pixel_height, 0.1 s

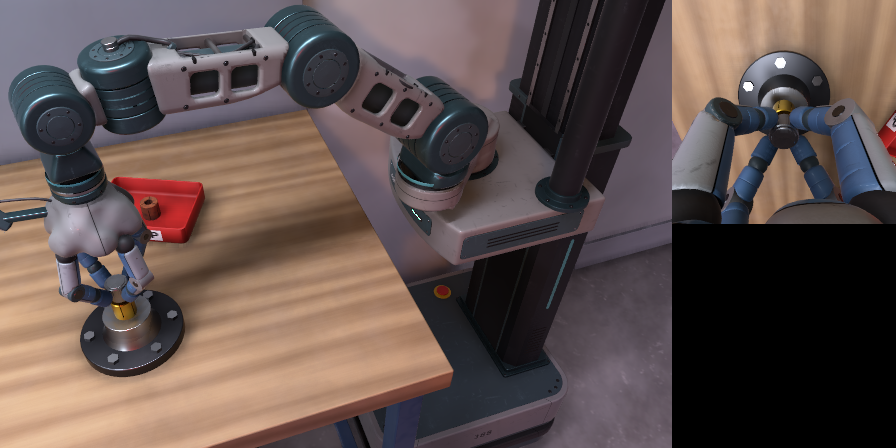R -283 597 525, 0 100 0, 51 0 86, 24, tips 0 -21 157, 21 0 158, 0 22 157, -22 0 157. Base. Camera 704, 0 68 73, 100 0 0

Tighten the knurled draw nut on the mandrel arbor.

R115282109500497500487t500501499i499500499m500499499r501500499 B500500500
